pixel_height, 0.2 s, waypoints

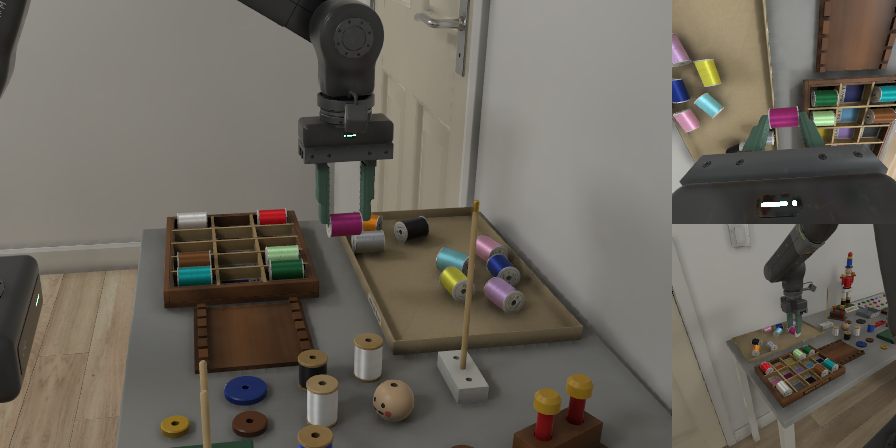R 16 370 951, 1 100 0, -98 1 -21, 42. Base. Camera 471, 0 38 93, 100 -1 0

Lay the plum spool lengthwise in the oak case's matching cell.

R256195091500497500497 B499500500
